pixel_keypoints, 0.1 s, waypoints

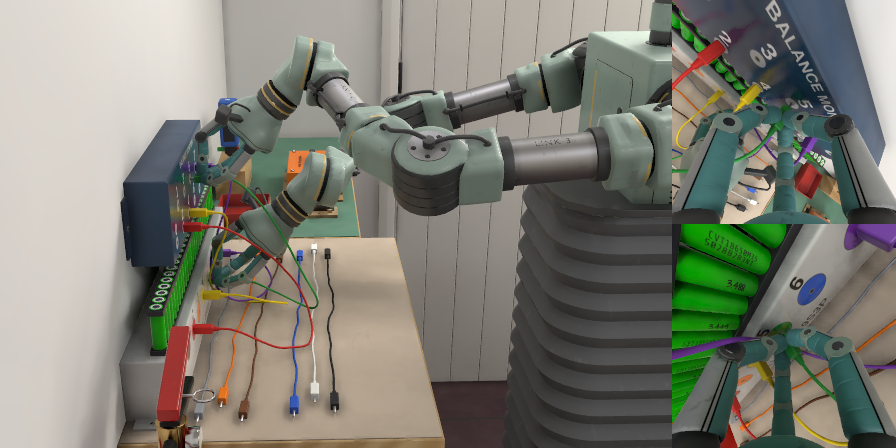R -195 85 1338, -73 66 18, 68 65 34, 3, tips 0 -5 143, 12 4 145, -11 4 145. L -203 -80 1260, -69 65 32, -72 -67 -20, 4, tips 0 7 143, 11 -5 145, -11 -5 145. Base. Camera 635, 0 -93 -37

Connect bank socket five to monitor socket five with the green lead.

R430503500375570501383580500t500507496i481492488m518491489 L417346499362417500372430499t500497499i478504487m520506488 B500500500
